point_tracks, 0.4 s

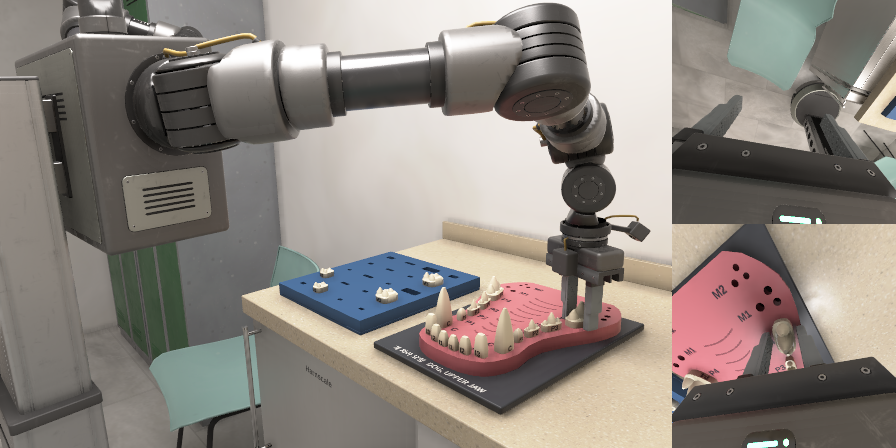R 382 145 832, 5 97 23, 31 21 -93, 35. L -353 -179 1413, 5 97 23, 65 14 -75, 110. Base. Camera 400, -5 -97 -23
0: (583.1, 242.1, 0.804)
1: (566.3, 309.5, 0.857)
2: (592.1, 322.4, 0.806)
10: (197.4, 109.7, 1.385)
11: (214.0, 156.9, 1.364)
12: (191.5, 154.5, 1.462)
base: (0.000, 0.000, 0.000)

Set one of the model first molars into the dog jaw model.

0: (580.5, 215.9, 0.800)
1: (564.2, 285.2, 0.853)
2: (589.1, 296.8, 0.802)
10: (197.5, 109.6, 1.385)
11: (214.1, 156.8, 1.364)
12: (191.6, 154.5, 1.461)
